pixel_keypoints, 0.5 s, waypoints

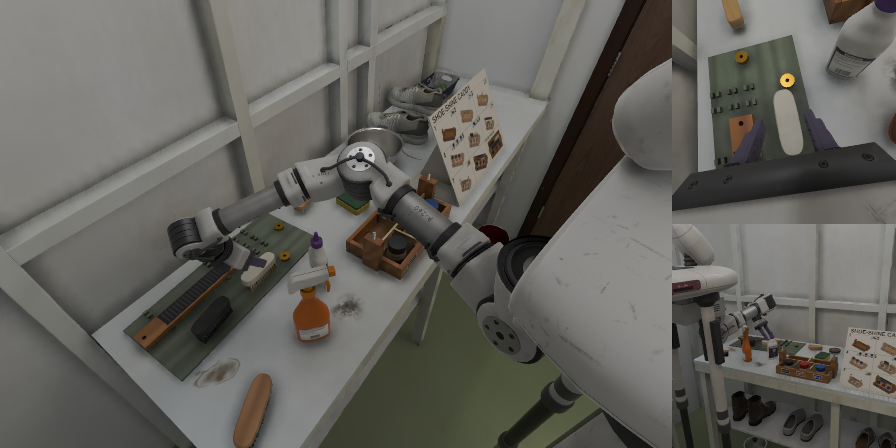R -209 83 919, 35 25 90, 82 38 -42, 54. Base. Camera 795, -3 -71 -70

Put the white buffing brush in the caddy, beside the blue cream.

R393551537410553532432572533 B500500500
